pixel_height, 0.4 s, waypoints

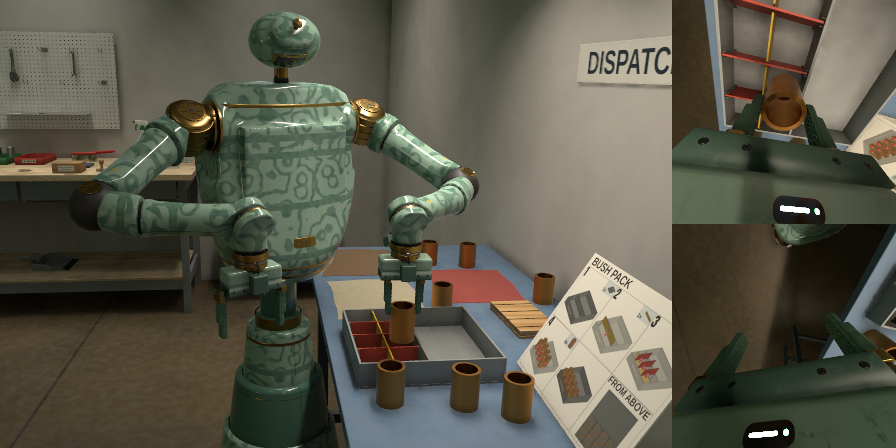R -158 479 1088, 0 100 0, 84 0 54, 110. L 156 503 1244, 0 100 0, 100 0 9, 56. Base. Camera 634, 0 24 97, 100 -1 0

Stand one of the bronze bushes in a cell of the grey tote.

R251324156 L402310123500500500490 B500500500
